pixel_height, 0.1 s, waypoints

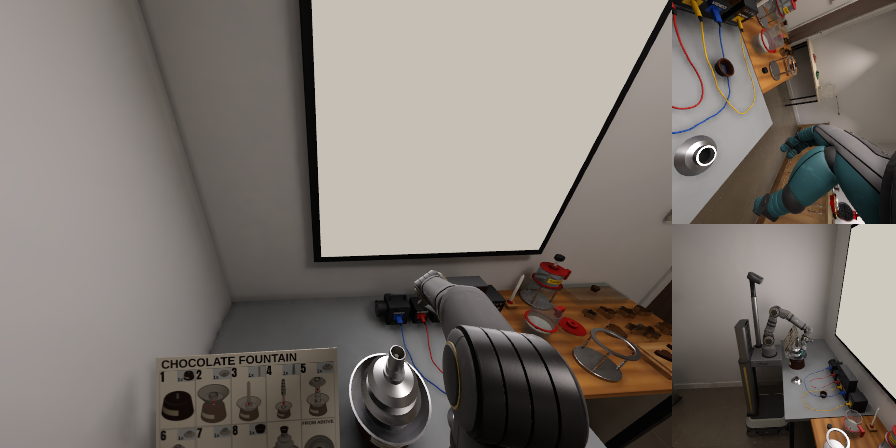R 327 541 303, 1 87 -49, 100 1 2, 62, tips 13 2 104, 18 76 105, 4 77 105. Base. Camera 783, 0 47 88, 100 0 0

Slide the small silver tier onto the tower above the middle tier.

R477392141503513499499t500500500i500500500m500500500 B500499500
